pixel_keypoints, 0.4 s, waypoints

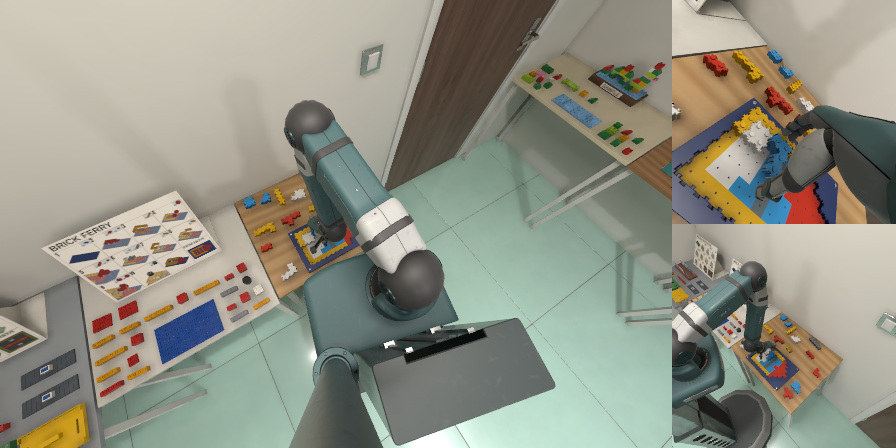R -70 44 996, 5 47 88, -56 -71 42, 82, tips 15 -1 125, 21 95 125, 4 96 125. Base. Camera 994, 0 -42 -91

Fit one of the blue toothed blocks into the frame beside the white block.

R478497508489533505475505507t500500500i500500500m500499500 B500500500
